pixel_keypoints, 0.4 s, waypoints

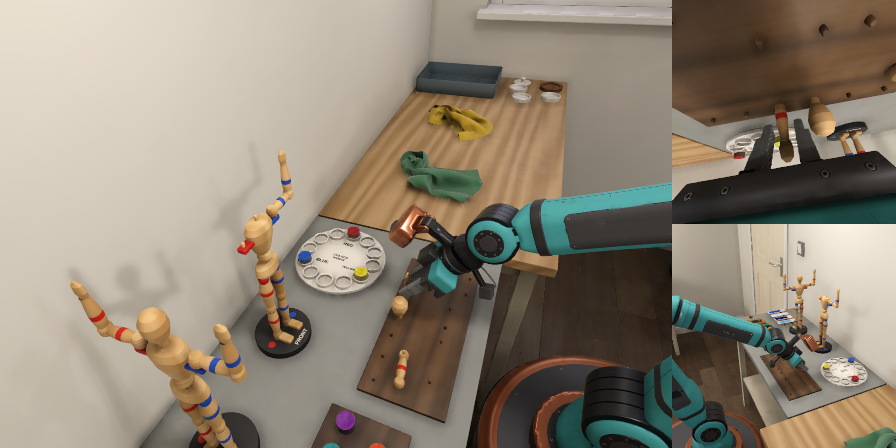R 148 126 828, -54 49 68, -35 61 -71, 28. Camera 679, -7 -77 -63

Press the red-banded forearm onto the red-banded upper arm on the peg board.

R610555507571580506566605506
